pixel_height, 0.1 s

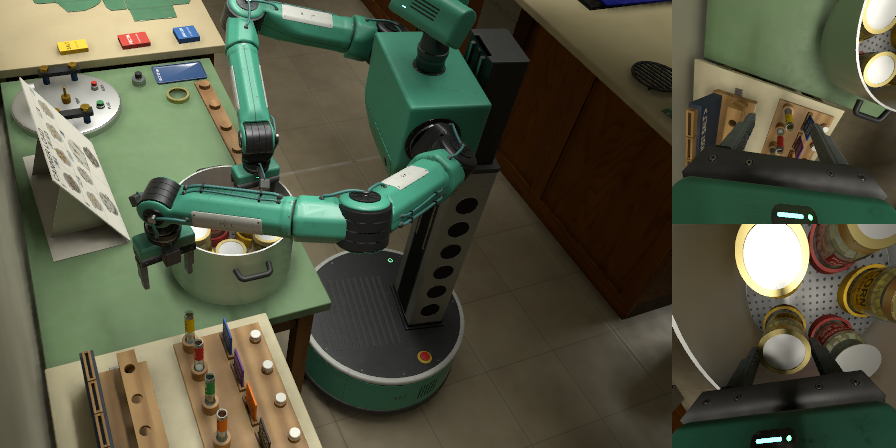R -59 1252 1282, 0 100 0, -89 0 -45, 72. L -211 1126 919, 0 100 1, 85 -1 53, 82. Base. Camera 1392, 9 71 70, 99 -12 0

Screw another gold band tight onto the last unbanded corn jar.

R253201138500500500510 L166273265 B500500500
